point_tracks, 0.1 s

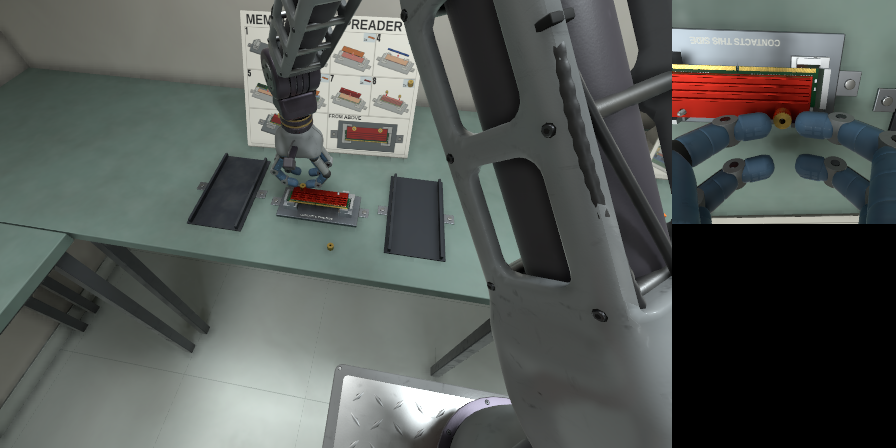R -72 -98 694, 0 59 81, -99 -9 7, 16, tips 18 -16 130, 18 16 130, -18 16 131, -18 -16 131. Camera 546, 0 -59 -81
0: (297.8, 136.2, 0.597)
1: (310.8, 180.2, 0.693)
2: (295.1, 178.9, 0.695)
3: (0.018, -0.016, 0.130)
4: (0.018, 0.016, 0.130)
5: (-0.018, 0.016, 0.131)
6: (-0.018, -0.016, 0.131)

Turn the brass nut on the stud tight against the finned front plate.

0: (293.0, 136.9, 0.596)
1: (306.5, 178.0, 0.697)
2: (291.4, 182.6, 0.689)
6: (-0.018, -0.015, 0.131)
